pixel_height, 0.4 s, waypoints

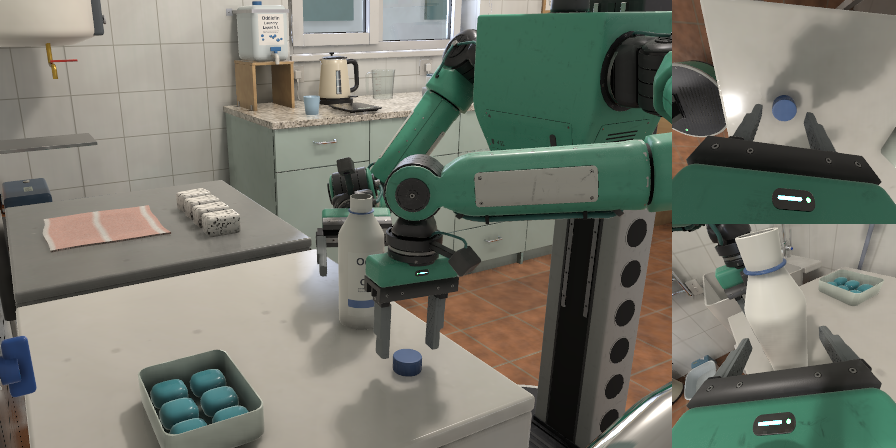R 33 351 866, 3 32 -95, -100 0 -3, 100. L 89 399 718, -3 100 -2, -93 -4 -38, 62. Camera 437, 0 31 95, 100 1 0

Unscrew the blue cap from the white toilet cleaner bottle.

R354225126515500501500 L416294103483500523500
